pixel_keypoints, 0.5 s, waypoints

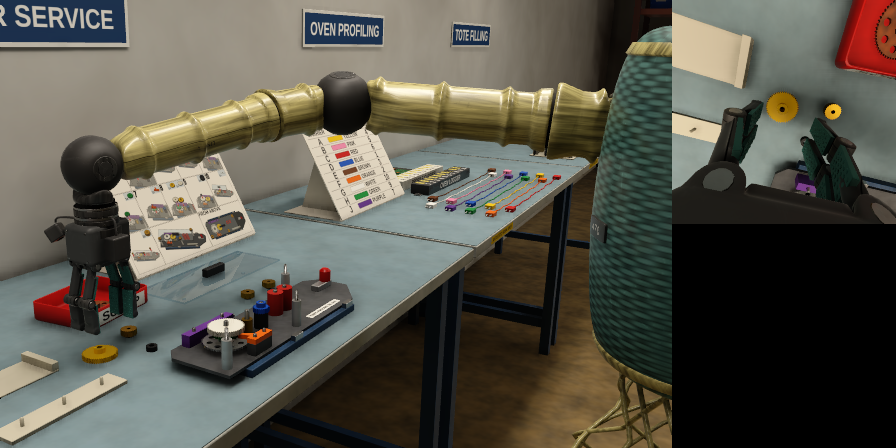R -356 138 1083, -1 97 26, 49 -22 84, 64. Base. Camera 488, 2 -97 -25

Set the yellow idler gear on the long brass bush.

R257544506241668506284641506
